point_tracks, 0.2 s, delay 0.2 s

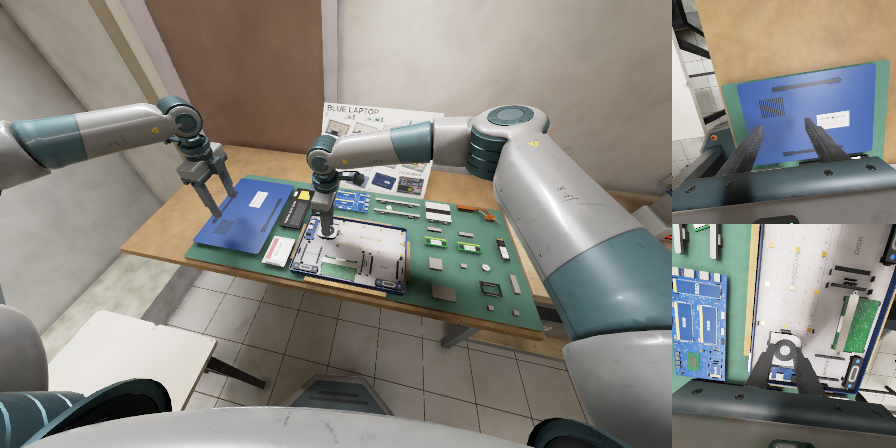R -26 9 715, 0 65 76, -22 74 -64, 34. L -341 -64 684, -1 65 76, 21 -74 64, 76. Base. Camera 597, 0 -65 -76
0: (325.7, 198.1, 0.624)
1: (328.9, 219.6, 0.733)
2: (324.8, 232.3, 0.698)
10: (206.4, 169.2, 0.592)
11: (231.4, 191.6, 0.714)
12: (214.7, 213.2, 0.653)
base: (0.000, 0.000, 0.000)

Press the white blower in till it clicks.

0: (325.8, 201.6, 0.635)
1: (328.9, 222.4, 0.743)
2: (324.9, 235.0, 0.708)
